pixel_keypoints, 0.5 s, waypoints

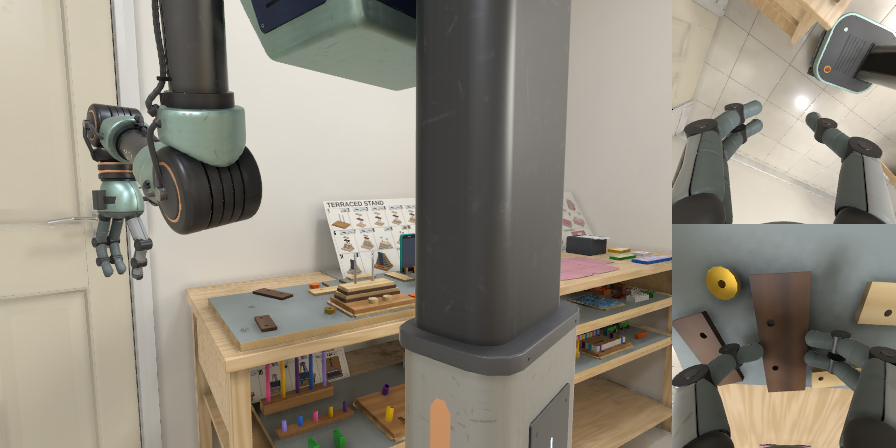R 308 165 1187, 2 99 11, -56 -8 82, 41, tips 0 -30 130, 12 29 130, -12 28 130. L -358 75 668, 2 100 9, 86 3 -51, 48, tips 0 33 146, 12 -32 146, -12 -32 146. Base. Camera 326, -2 -99 -10

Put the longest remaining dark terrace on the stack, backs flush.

R593503453600565469584563438t500516493i500488496m500488496 L284459497303568496278561500t500500499i500500500m500500500 B500500500
